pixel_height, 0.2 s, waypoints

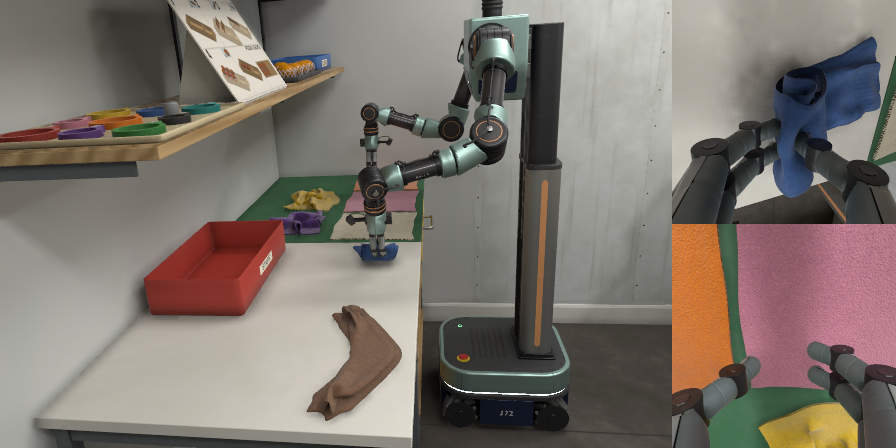R 112 523 2155, 0 100 0, -15 0 -99, 40, tips 0 -29 146, 12 28 147, -12 28 147. L 83 584 1451, 7 93 36, 16 -37 92, 7, tips 0 16 147, 12 -9 147, -12 -7 148. Base. Camera 630, -2 32 95, 100 7 0

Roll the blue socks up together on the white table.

R372170107500500500499t500500500i500500500m500499500 L379246054485498502493t500488496i500507497m500509496 B500500500
